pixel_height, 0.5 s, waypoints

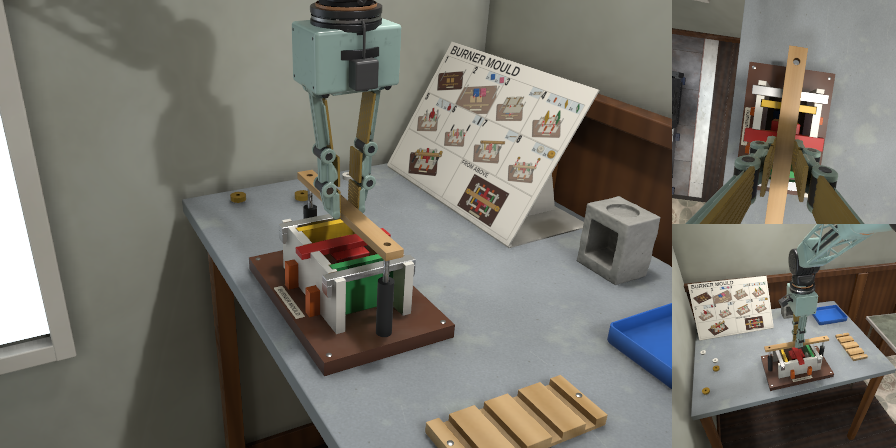R 14 396 870, 0 100 1, 90 -1 43, 25. Base. Camera 571, 0 45 89, 100 0 0

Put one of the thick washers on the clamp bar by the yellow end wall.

R344200167500500500488
